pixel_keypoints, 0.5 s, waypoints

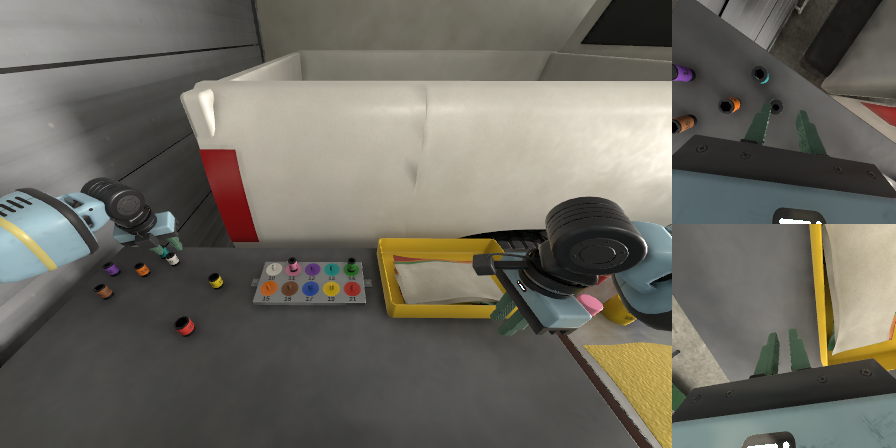R 295 173 396, 0 77 64, 0 -64 77, 15. L -460 65 616, -10 55 83, 94 -22 27, 36. Base. Head 0 40. Camera 515, 0 -77 -64

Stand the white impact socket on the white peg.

R705582499 L304500508342531507319539506 E500500
